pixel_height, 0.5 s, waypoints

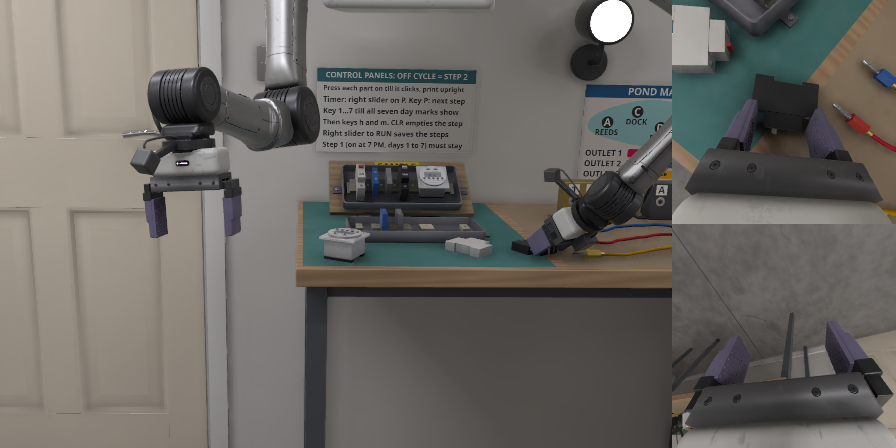R -185 237 949, 7 99 -10, -98 9 17, 94. L 419 359 1362, -43 64 64, 83 0 56, 61. Base. Camera 377, 0 24 97, 100 -2 0

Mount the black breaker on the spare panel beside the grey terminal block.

R194225140 L548241018500500500460 B500500500
